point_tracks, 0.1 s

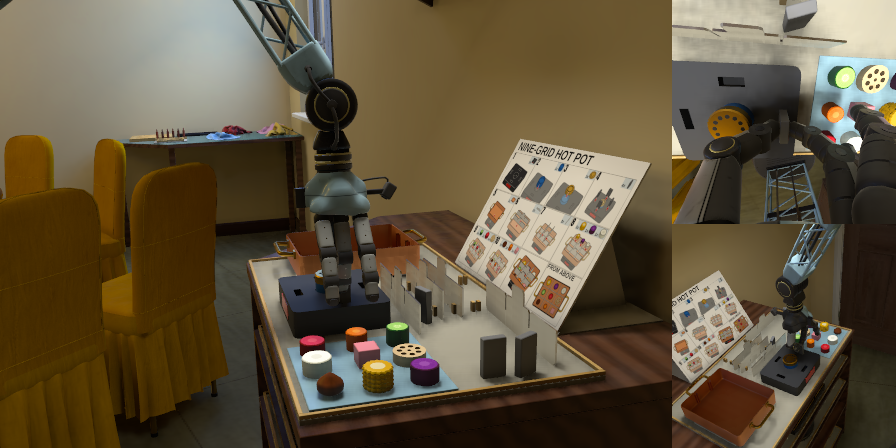R 6 88 1081, 5 99 15, 20 13 -97, 6, tips 0 -16 175, 30 95 176, 0 14 177, -30 95 176. Camera 424, -4 -97 -23
0: (334.7, 204.0, 1.063)
1: (336.9, 275.2, 1.094)
2: (340.2, 278.6, 1.068)
3: (0.000, -0.016, 0.175)
4: (0.030, 0.095, 0.176)
5: (0.000, 0.014, 0.177)
6: (-0.030, 0.095, 0.176)

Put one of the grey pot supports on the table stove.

0: (334.6, 203.7, 1.063)
1: (337.3, 275.2, 1.091)
2: (339.7, 277.9, 1.071)
3: (0.000, -0.015, 0.175)
4: (0.030, 0.096, 0.176)
5: (0.000, 0.012, 0.176)
